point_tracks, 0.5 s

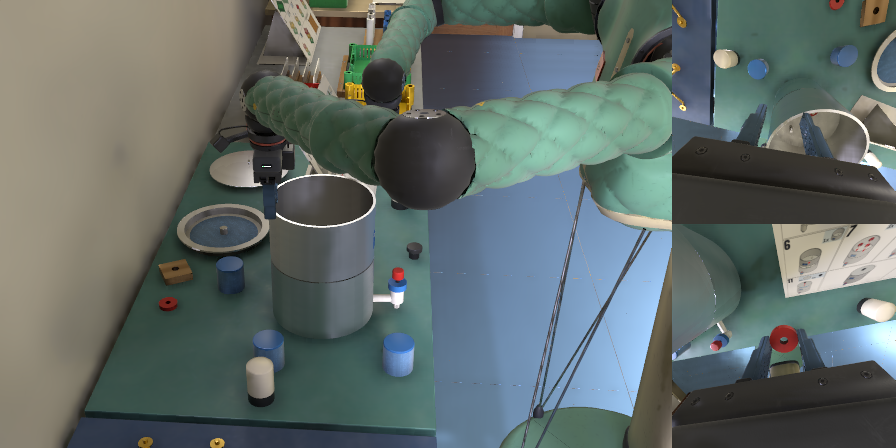R 94 -111 1811, -1 85 52, 5 -52 85, 36. L -117 -35 1526, 0 85 52, -1 -52 85, 47. Base. Camera 1058, 0 -86 -52
0: (380.9, 119.4, 1.748)
1: (378.8, 177.3, 1.787)
2: (379.0, 164.9, 1.835)
10: (267.3, 143.1, 1.463)
11: (271.1, 194.1, 1.554)
12: (269.0, 213.0, 1.497)
base: (0.000, 0.000, 0.000)

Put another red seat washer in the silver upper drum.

0: (350.4, 103.2, 1.618)
1: (356.3, 163.9, 1.664)
2: (343.1, 154.9, 1.697)
10: (225.0, 202.5, 1.384)
11: (231.4, 252.5, 1.476)
12: (227.5, 274.8, 1.418)
